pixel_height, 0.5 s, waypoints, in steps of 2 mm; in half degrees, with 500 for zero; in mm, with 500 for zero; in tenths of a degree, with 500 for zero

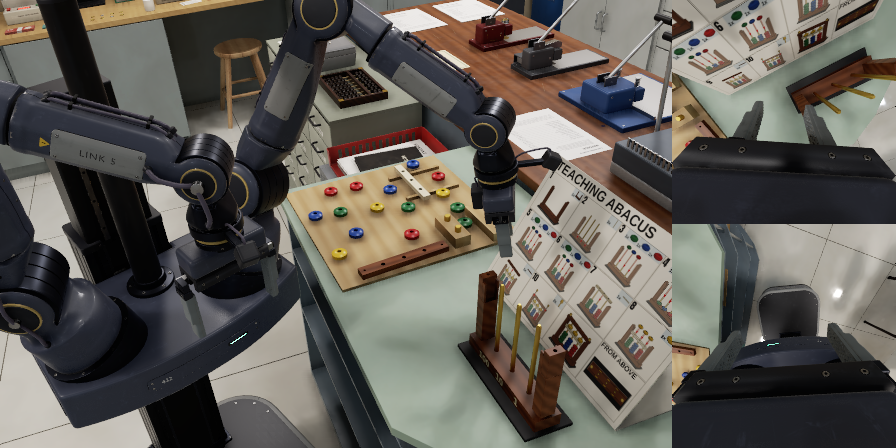R -191 573 644, 0 100 0, -77 0 -63, 110. L 242 653 862, 17 98 -4, -23 0 -97, 52. Base. Camera 1613, -5 57 82, 100 9 0

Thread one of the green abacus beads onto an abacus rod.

R235306520500500500500 L489199458504525508500 B500500500
